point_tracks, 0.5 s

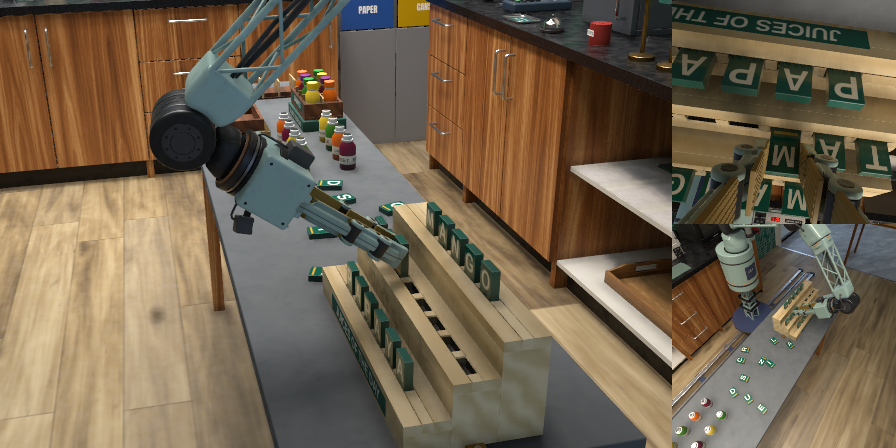R 70 31 1220, 80 45 40, -23 -38 90, 35. Camera 642, -2 -92 -39
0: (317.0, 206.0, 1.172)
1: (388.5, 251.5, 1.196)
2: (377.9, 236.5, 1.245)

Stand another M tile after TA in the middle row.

0: (317.5, 214.5, 1.177)
1: (385.0, 254.9, 1.216)
2: (381.2, 249.2, 1.234)
